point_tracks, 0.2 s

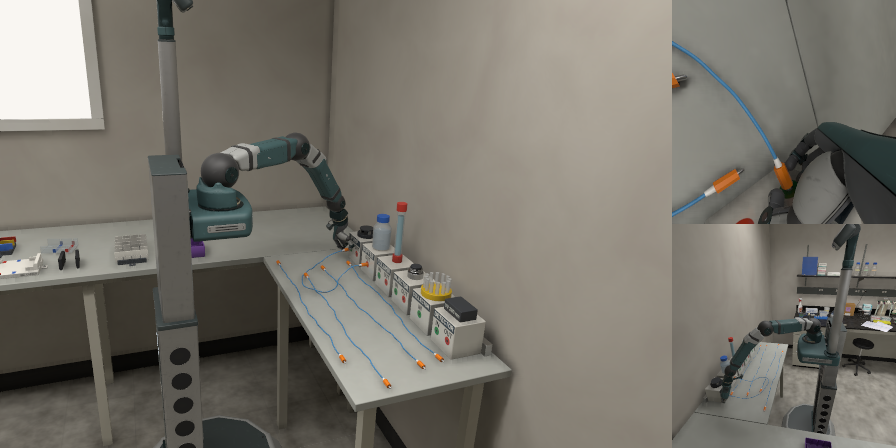R 59 114 2227, 57 82 8, -43 21 88, 16, tips 19 25 107, 17 69 107, 6 44 68. Camera 897, 4 -94 -34
0: (332.8, 226.8, 2.217)
1: (350.8, 249.2, 2.211)
2: (347.0, 250.6, 2.242)
3: (0.019, 0.025, 0.107)
4: (0.017, 0.069, 0.107)
5: (0.006, 0.044, 0.068)

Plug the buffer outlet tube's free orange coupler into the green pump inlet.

0: (330.9, 224.4, 2.214)
1: (348.5, 247.2, 2.208)
2: (344.8, 248.5, 2.240)
3: (0.017, 0.026, 0.106)
5: (0.006, 0.044, 0.074)
